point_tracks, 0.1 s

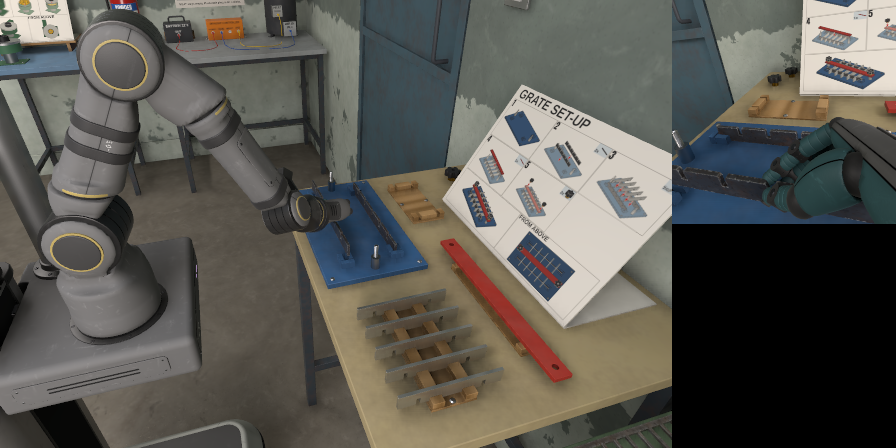R -14 -25 909, -19 9 98, 98 -10 19, 0, tips 12 33 105, 20 44 105, 5 46 105. Base. Camera 1408, -1 -82 -57
0: (339.8, 203.4, 0.792)
1: (323.8, 211.5, 0.907)
2: (333.2, 210.6, 0.911)
3: (0.012, 0.033, 0.105)
4: (0.020, 0.044, 0.105)
5: (0.005, 0.046, 0.105)
base: (0.000, 0.000, 0.000)

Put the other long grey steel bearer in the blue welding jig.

0: (339.6, 205.1, 0.796)
1: (323.6, 213.4, 0.911)
2: (332.9, 212.7, 0.915)
3: (0.015, 0.048, 0.099)
4: (0.018, 0.036, 0.102)
5: (0.004, 0.040, 0.102)
